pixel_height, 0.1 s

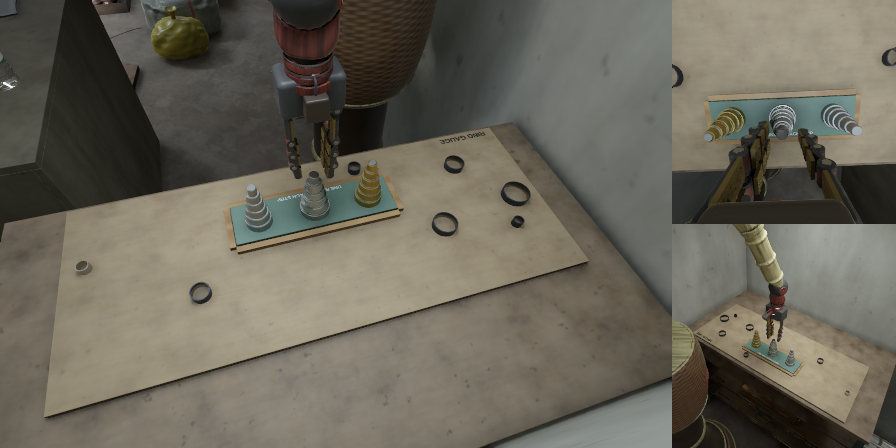R -28 478 447, 0 100 0, -96 0 -29, 39. Camera 635, 2 83 56, 100 -3 0

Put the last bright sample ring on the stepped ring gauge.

R295154186500500500500
